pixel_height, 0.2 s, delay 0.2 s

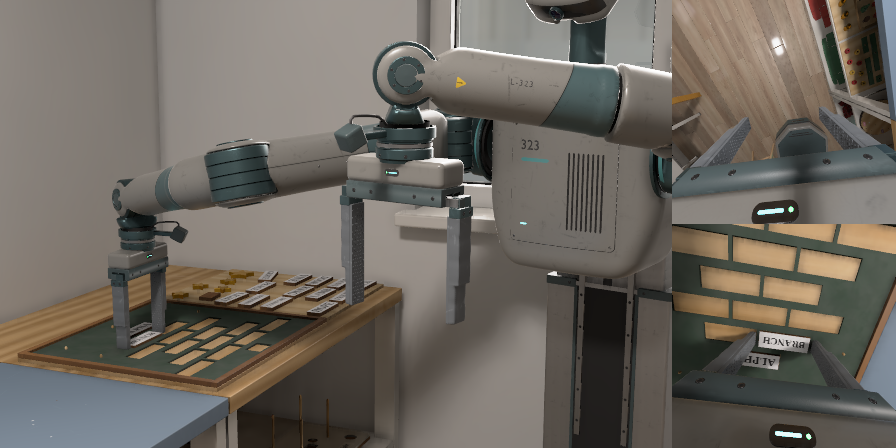R -365 549 1880, 0 100 0, -40 0 -91, 104. L 76 300 1154, 0 100 0, -78 0 62, 128. Camera 572, 0 18 98, 100 0 0

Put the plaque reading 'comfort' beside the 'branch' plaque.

R145322042501494500500 L402301272500500500500
